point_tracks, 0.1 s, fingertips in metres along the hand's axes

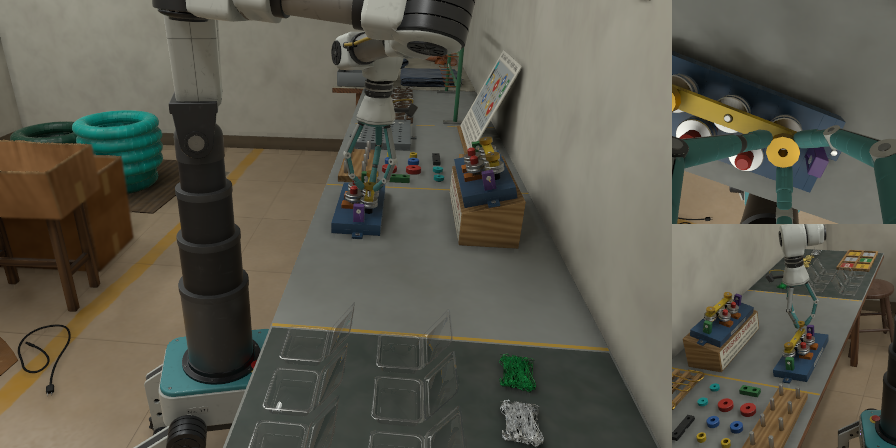R 78 -90 1247, -5 90 44, -27 41 -87, 23, tips 0 -18 199, 14 8 199, -17 10 199. Base. Camera 544, 0 -91 -42
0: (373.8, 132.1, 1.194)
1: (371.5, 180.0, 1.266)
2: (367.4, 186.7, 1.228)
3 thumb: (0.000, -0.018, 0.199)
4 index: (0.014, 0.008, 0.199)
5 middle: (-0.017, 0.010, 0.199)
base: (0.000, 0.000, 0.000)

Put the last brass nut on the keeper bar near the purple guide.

0: (373.7, 136.3, 1.199)
1: (370.7, 185.0, 1.264)
2: (368.1, 189.4, 1.239)
3 thumb: (-0.001, -0.009, 0.196)
4 index: (-0.003, 0.002, 0.193)
5 middle: (0.003, 0.000, 0.192)
